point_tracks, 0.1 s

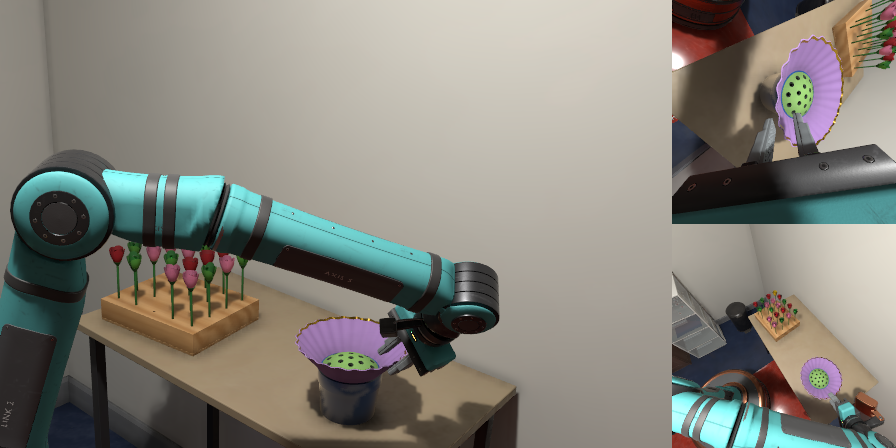R 91 222 1174, -43 52 73, -43 -83 34, 26. Base. Camera 735, 6 -95 -32
0: (428.9, 327.3, 1.086)
1: (396.6, 370.4, 1.166)
2: (383.7, 345.2, 1.182)
base: (0.000, 0.000, 0.000)

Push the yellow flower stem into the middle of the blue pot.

0: (410.2, 296.4, 1.098)
1: (382.5, 343.8, 1.176)
2: (369.4, 319.8, 1.194)
